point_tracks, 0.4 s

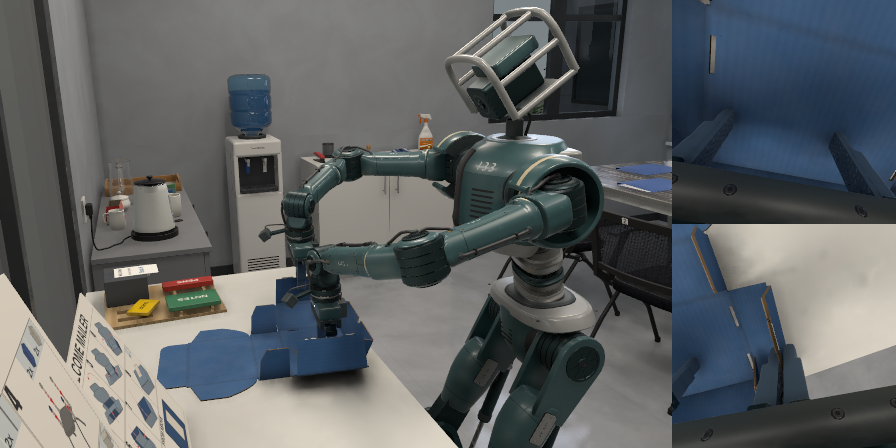R -87 150 1508, 1 94 35, -21 -34 92, 2. L -21 278 1348, 2 97 26, -21 -25 94, 100. Base. Camera 635, -2 -97 -26
0: (298.8, 238.3, 1.467)
1: (300.9, 285.0, 1.498)
2: (299.5, 281.2, 1.519)
10: (324.3, 297.6, 1.317)
11: (320.4, 336.3, 1.405)
12: (331.0, 360.4, 1.292)
base: (0.000, 0.000, 0.000)

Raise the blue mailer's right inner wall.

0: (301.0, 236.3, 1.416)
1: (302.4, 282.6, 1.459)
2: (301.0, 278.4, 1.477)
10: (324.6, 304.1, 1.318)
11: (321.1, 342.1, 1.406)
12: (331.5, 366.9, 1.293)
